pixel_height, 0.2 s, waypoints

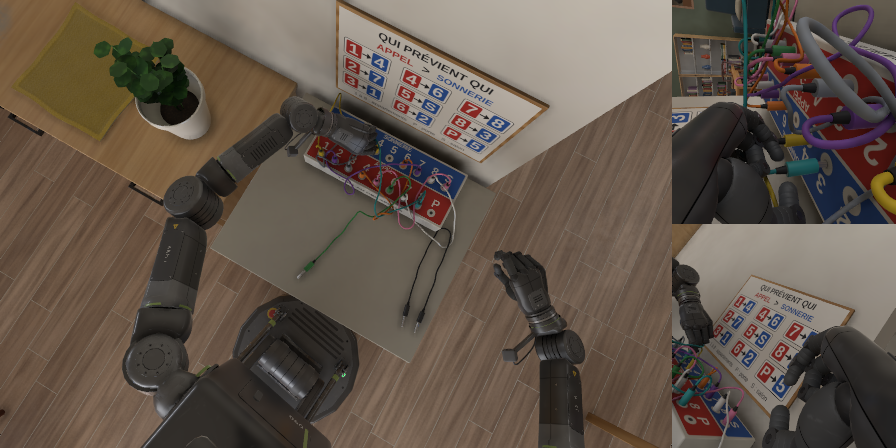R 361 852 55, -34 60 72, -27 -80 54, 10, tips 17 29 106, 18 65 108, 6 43 74, -10 41 66, -21 39 60. L 82 950 383, 50 73 46, -71 4 70, 11, tips 17 -28 107, 17 -65 108, 6 -44 74, -10 -40 66, -21 -39 59. Base. Camera 1050, 0 99 15, 100 0 0

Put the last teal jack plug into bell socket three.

R494257197500500500501t500500500i499500500m500500500r500500500l499500500 L366135105491501513499t500500500i500500500m500500501r500500500l500500500 B500500500
